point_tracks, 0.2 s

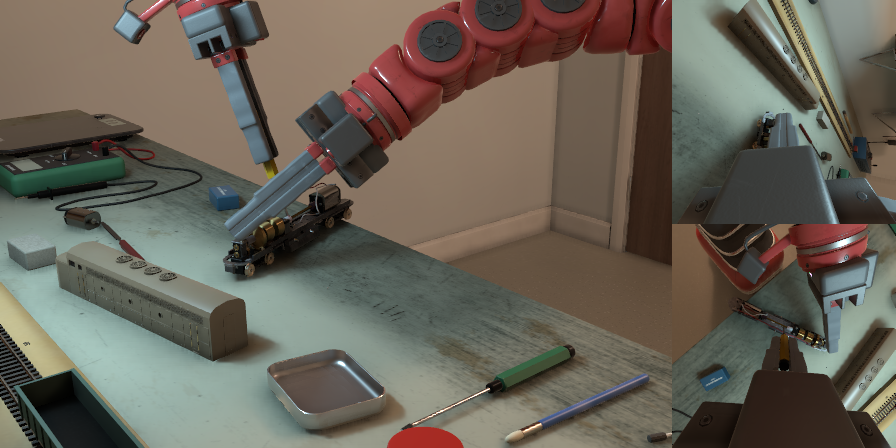R -70 -73 821, 33 93 16, -19 23 -96, 10. L -84 1 751, -76 65 -7, -63 -76 -14, 0. Camera 1140, -3 -95 -32
0: (218.4, 28.7, 0.802)
1: (266.5, 145.7, 0.836)
2: (258.2, 150.2, 0.807)
10: (342.9, 137.4, 0.760)
11: (233.1, 215.2, 0.750)
12: (247.8, 232.3, 0.753)

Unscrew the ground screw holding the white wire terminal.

0: (219.2, 30.3, 0.803)
1: (266.5, 147.8, 0.831)
2: (260.9, 150.9, 0.812)
10: (342.7, 138.4, 0.760)
11: (233.3, 216.6, 0.751)
12: (248.0, 233.6, 0.754)
